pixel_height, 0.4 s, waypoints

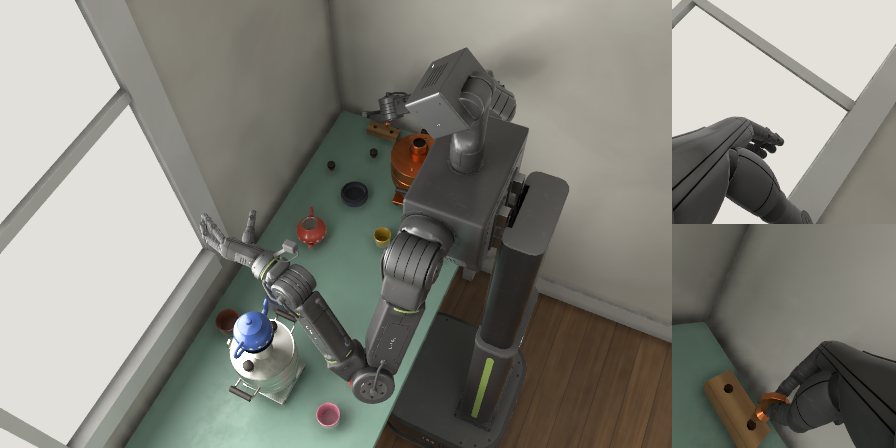R 20 1635 1449, -5 99 10, 10 -9 99, 0, tips 12 30 105, 14 45 106, 6 38 53, -8 35 47, -18 35 43. L -321 1109 737, -27 -2 96, 92 30 26, 81, tips 13 10 103, 18 -89 104, 3 -90 105, -11 -90 102, -24 -88 86. Base. Camera 1748, -8 84 54, 100 9 0

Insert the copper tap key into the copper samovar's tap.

R360114220499437500500t501511496i502489495m500500500r500500500l501499501 L228216640 B500500500
